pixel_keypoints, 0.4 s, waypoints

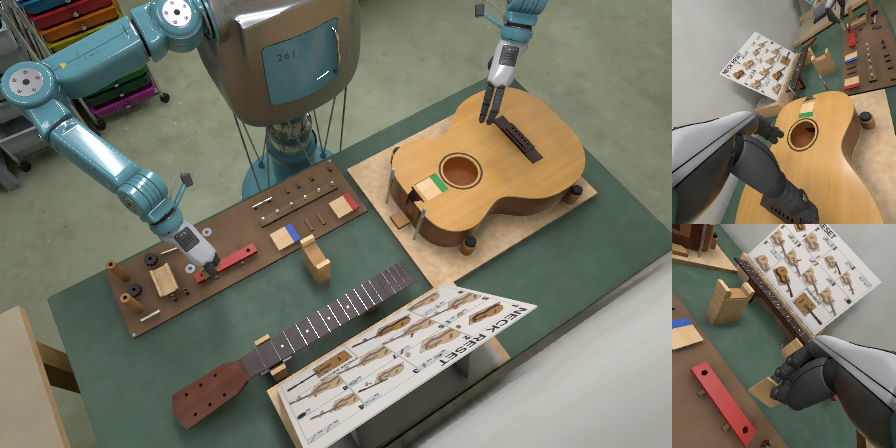R -274 86 1039, 0 45 89, 70 64 -32, 0, tips 15 38 124, 24 51 125, 6 52 125. L 349 -287 1107, 0 44 90, 23 -87 43, 96, tips 15 12 123, 21 -106 124, 4 -106 125. Base. Camera 1089, 0 -45 -89

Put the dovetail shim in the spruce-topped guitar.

R427474493431512492440517494t501512496i498494498m499494497 L666254500 B500500500
